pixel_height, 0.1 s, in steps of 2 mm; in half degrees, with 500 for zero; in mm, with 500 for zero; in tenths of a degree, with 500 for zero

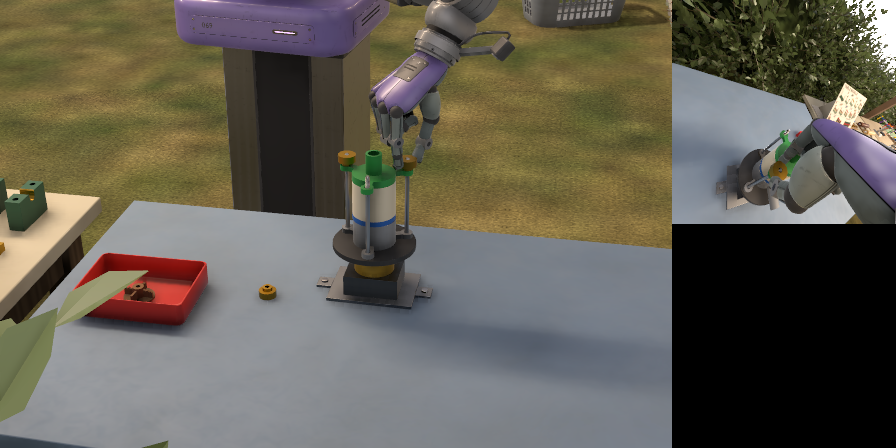R 85 561 1243, 0 100 0, -81 0 -59, 3, tips 15 31 121, 16 64 122, 7 33 71, -8 28 65, -17 31 57. Base. Camera 1561, -1 47 88, 100 2 0

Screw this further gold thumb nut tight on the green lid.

R406156500500480500501t500499500i500501500m500499500r500500501l500500501 B500500500
